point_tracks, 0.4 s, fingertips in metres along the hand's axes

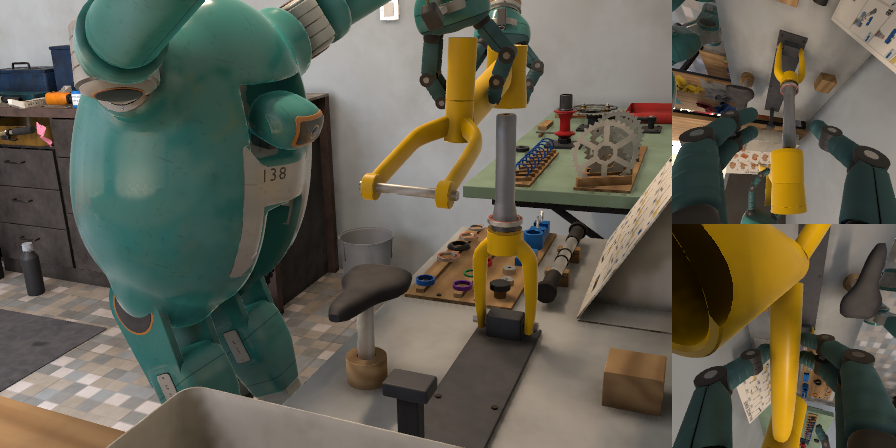R 174 -157 873, 34 89 31, -87 17 47, 26, tips 0 -20 144, 12 23 146, -12 22 146. L 261 -205 1124, -10 95 -29, 96 2 -26, 58, tips 0 38 145, 12 -37 147, -12 -37 147. Base. Camera 522, -6 -95 -30
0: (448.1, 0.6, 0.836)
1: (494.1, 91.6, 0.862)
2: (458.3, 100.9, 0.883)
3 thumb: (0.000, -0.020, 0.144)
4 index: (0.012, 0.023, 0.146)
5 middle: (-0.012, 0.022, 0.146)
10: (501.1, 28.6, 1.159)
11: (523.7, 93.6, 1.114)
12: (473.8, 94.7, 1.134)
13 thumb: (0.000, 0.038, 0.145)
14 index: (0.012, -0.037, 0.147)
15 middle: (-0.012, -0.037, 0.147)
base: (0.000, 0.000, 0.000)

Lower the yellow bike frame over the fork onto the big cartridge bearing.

0: (442.4, 16.8, 0.837)
1: (486.7, 106.3, 0.867)
2: (462.7, 113.3, 0.883)
3 thumb: (0.000, 0.008, 0.130)
4 index: (0.012, -0.006, 0.133)
5 middle: (-0.012, -0.006, 0.133)
10: (500.8, 28.6, 1.159)
11: (523.4, 93.6, 1.114)
12: (473.5, 94.7, 1.134)
14 index: (0.012, -0.036, 0.147)
